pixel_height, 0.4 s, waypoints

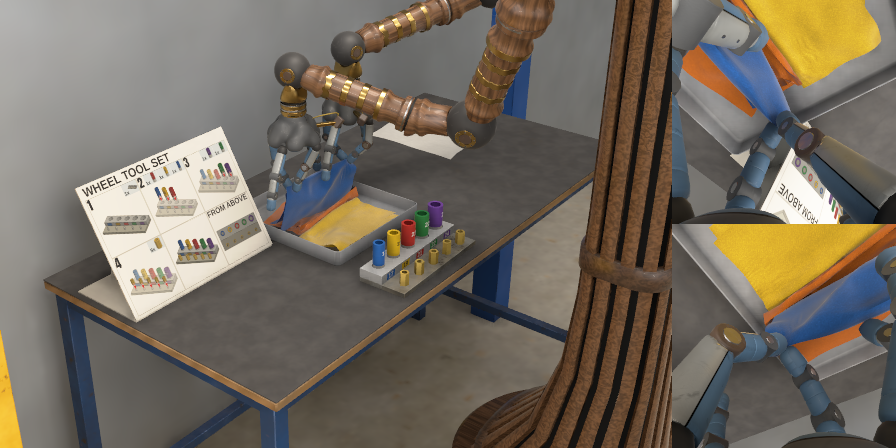R 25 1036 2288, 0 100 0, -89 -1 45, 0, tips 0 -9 175, 115 0 177, 0 8 173, -116 0 177. L -99 1036 2135, 0 100 0, 90 0 -43, 0, tips 0 2 180, 116 0 177, 0 -13 182, -116 0 177. Base. Camera 1166, 0 47 88, 100 0 0

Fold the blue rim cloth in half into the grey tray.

R354163121499501500501t500516489i501500500m500478484r500500500 L305191121500495499500t500472482i501500499m500542468r500500500 B500500500
